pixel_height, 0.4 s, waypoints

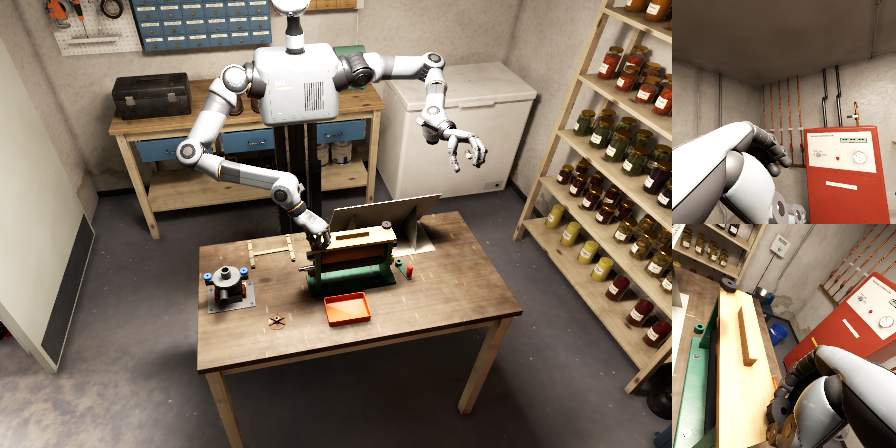R -51 1037 1071, 3 100 -2, 88 -4 -47, 25, tips 16 23 123, 25 64 124, 6 64 125, -14 43 56. L 396 738 1101, 5 58 -81, -72 58 37, 45, tips 17 -16 123, 26 -77 125, 6 -77 125, -13 -40 67. Base. Camera 1288, 1 66 75, 100 -1 0

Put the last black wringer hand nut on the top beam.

R317243250499596499485t503520495i499494498m500493497r500500500 L466164550500500500501t500500500m500500500r500500500 B500500500
